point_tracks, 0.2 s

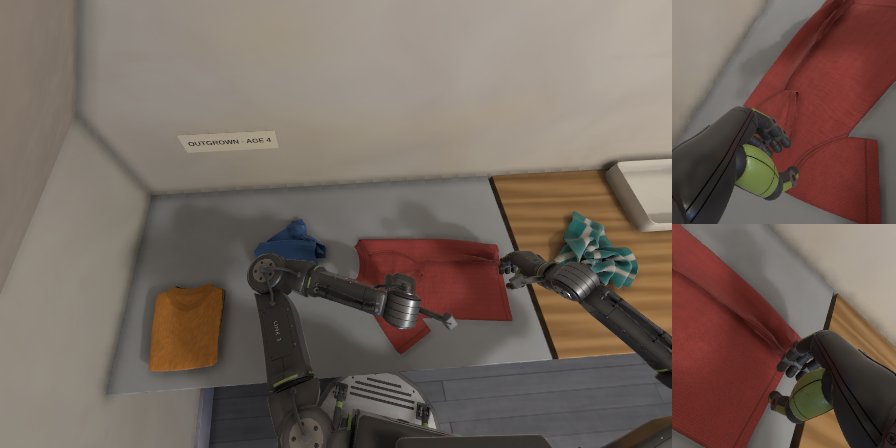R 472 150 885, 0 59 81, -6 -81 59, 27, tips 16 28 124, 21 69 125, 4 70 125, -13 70 122, -28 73 109. L 166 207 847, -6 59 81, -33 75 -57, 27, tips 15 -29 123, 21 -69 125, 4 -71 124, -13 -70 122, -28 -73 109. Base. Camera 920, 0 -46 -89
0: (527.7, 255.3, 0.788)
1: (509.7, 285.2, 0.871)
2: (503.3, 269.7, 0.899)
3: (0.016, 0.028, 0.124)
4: (0.021, 0.069, 0.125)
5: (0.004, 0.070, 0.125)
6: (-0.013, 0.070, 0.122)
7: (-0.028, 0.073, 0.109)
10: (409.2, 281.2, 0.750)
11: (396.2, 309.4, 0.833)
12: (400.0, 293.7, 0.860)
13: (0.015, -0.029, 0.123)
14: (0.021, -0.069, 0.125)
15: (0.004, -0.071, 0.124)
16: (-0.013, -0.070, 0.122)
17: (-0.028, -0.073, 0.109)
base: (0.000, 0.000, 0.000)

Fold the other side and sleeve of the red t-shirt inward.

0: (528.9, 260.7, 0.781)
1: (509.4, 288.0, 0.869)
2: (504.6, 275.4, 0.890)
3: (0.016, 0.031, 0.123)
4: (0.021, 0.067, 0.125)
5: (0.004, 0.069, 0.125)
7: (-0.028, 0.072, 0.109)
10: (412.4, 288.0, 0.743)
11: (400.3, 313.5, 0.830)
12: (402.3, 300.1, 0.851)
13: (0.015, -0.031, 0.123)
14: (0.021, -0.067, 0.125)
15: (0.004, -0.070, 0.125)
17: (-0.027, -0.072, 0.109)
